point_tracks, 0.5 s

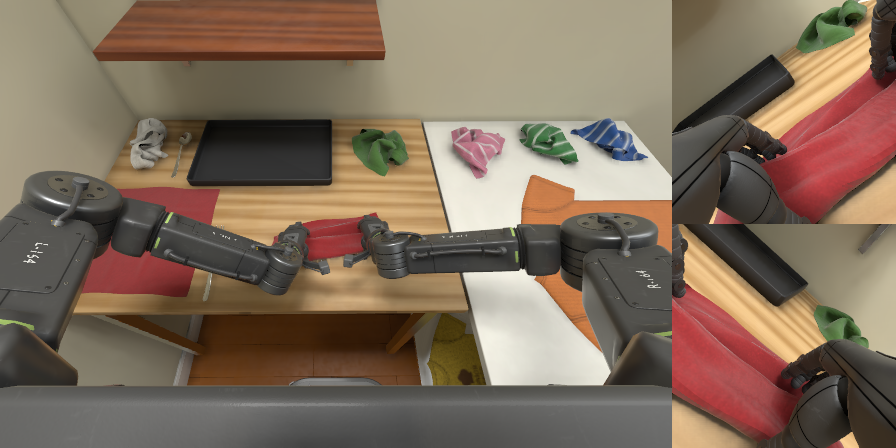R 70 44 724, -8 42 90, -8 -91 41, 69, tips 13 0 106, 17 82 106, 3 80 105, -11 81 103, -24 82 89. L -75 60 712, 13 39 91, 7 91 -40, 74, tips 13 3 105, 18 -82 106, 3 -85 105, -11 -85 102, -23 -83 89. Base. Head 0 57. Camera 1503, 0 -54 -84
0: (371.9, 219.8, 0.616)
1: (364.8, 257.0, 0.706)
2: (360.4, 224.3, 0.743)
3: (0.013, 0.000, 0.106)
4: (0.017, 0.082, 0.106)
5: (0.003, 0.080, 0.105)
6: (-0.011, 0.081, 0.103)
7: (-0.024, 0.082, 0.089)
10: (292.1, 229.4, 0.603)
11: (305.4, 265.7, 0.694)
12: (304.4, 229.8, 0.731)
13: (0.013, 0.003, 0.105)
14: (0.018, -0.082, 0.106)
15: (0.003, -0.085, 0.105)
16: (-0.011, -0.085, 0.102)
17: (-0.023, -0.083, 0.089)
base: (0.000, 0.000, 0.000)
head: (-0.001, 0.999)

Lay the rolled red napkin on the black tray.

0: (372.0, 219.8, 0.616)
1: (364.7, 256.5, 0.707)
2: (360.5, 224.7, 0.742)
3: (0.013, 0.000, 0.105)
4: (0.017, 0.082, 0.105)
5: (0.003, 0.079, 0.105)
6: (-0.011, 0.079, 0.103)
7: (-0.024, 0.080, 0.090)
10: (292.1, 229.5, 0.603)
11: (305.4, 265.7, 0.694)
12: (304.5, 229.9, 0.731)
13: (0.013, 0.004, 0.105)
14: (0.017, -0.082, 0.105)
15: (0.003, -0.082, 0.105)
16: (-0.011, -0.082, 0.102)
17: (-0.024, -0.083, 0.088)
